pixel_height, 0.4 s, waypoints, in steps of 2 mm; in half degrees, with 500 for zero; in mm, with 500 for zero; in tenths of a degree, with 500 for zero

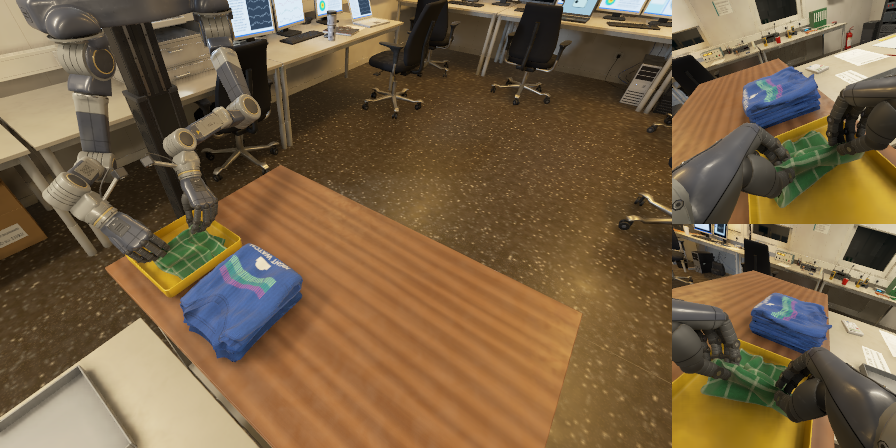R -455 639 598, 27 92 28, 78 -3 -63, 0, tips 16 41 122, 21 57 125, 4 56 125, -13 52 121, -28 53 109. L -395 639 673, -22 92 -32, -78 3 63, 0, tips 17 -40 123, 21 -55 125, 4 -54 125, -13 -50 122, -28 -51 109. Base. Camera 1514, 1 68 73, 100 -1 0

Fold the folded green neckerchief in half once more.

R161246437t500510496i500492497m500497499r500500500l500500500 L193226437500500501501t501485494i499510496m500503498r500500500l500500500 B500500500
